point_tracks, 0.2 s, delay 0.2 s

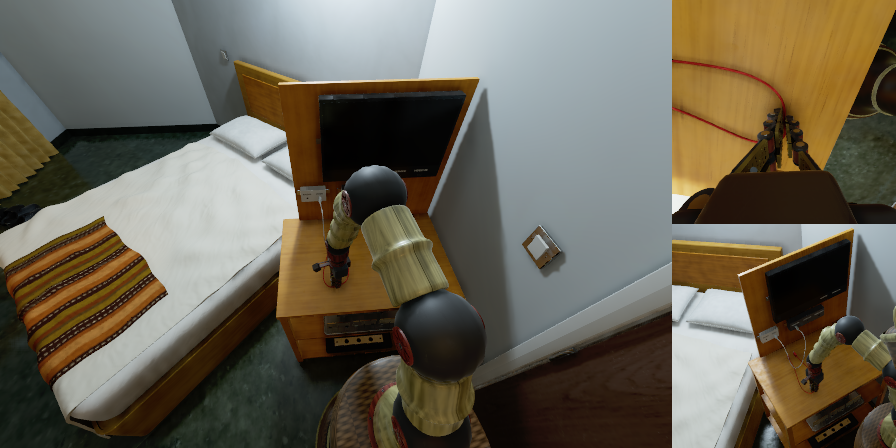R 5 246 1045, -1 66 75, 35 71 -61, 3. Base. Camera 1741, 0 -66 -75
0: (336.5, 267.2, 0.955)
1: (335.1, 280.1, 1.052)
2: (337.2, 284.9, 1.038)
base: (0.000, 0.000, 0.000)

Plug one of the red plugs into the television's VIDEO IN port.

0: (358.5, 271.3, 0.940)
1: (354.6, 285.1, 1.034)
2: (357.4, 289.0, 1.022)
